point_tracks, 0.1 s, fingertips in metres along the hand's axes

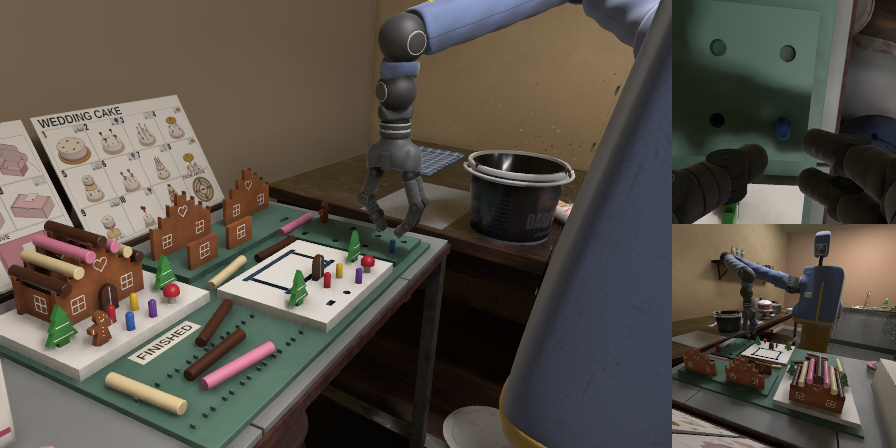R 113 -1 1166, 0 94 33, 89 15 -43, 22, tips 0 -23 177, 15 22 178, -15 21 178. Camera 503, 4 -93 -36
0: (392.9, 164.6, 1.127)
1: (381.4, 221.0, 1.176)
2: (400.7, 224.1, 1.157)
3 thumb: (0.000, -0.023, 0.177)
4 index: (0.015, 0.022, 0.178)
5 middle: (-0.015, 0.021, 0.178)

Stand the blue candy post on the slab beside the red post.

0: (393.2, 172.2, 1.134)
1: (381.4, 227.7, 1.183)
2: (400.5, 231.1, 1.164)
